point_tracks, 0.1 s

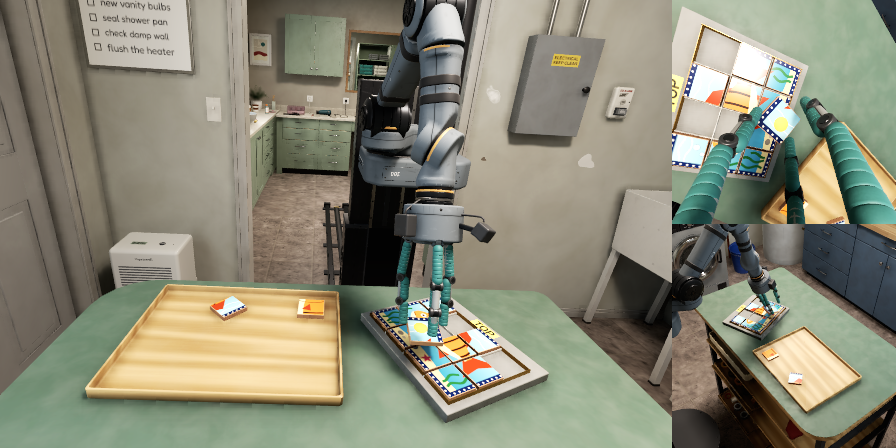R 155 166 629, -6 100 3, 0 3 -100, 66. Base. Camera 475, 6 -93 -37
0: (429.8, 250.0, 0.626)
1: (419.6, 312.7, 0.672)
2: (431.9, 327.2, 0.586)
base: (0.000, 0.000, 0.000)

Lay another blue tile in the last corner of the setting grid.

0: (449.1, 252.0, 0.624)
1: (437.2, 315.3, 0.668)
2: (441.9, 328.1, 0.586)
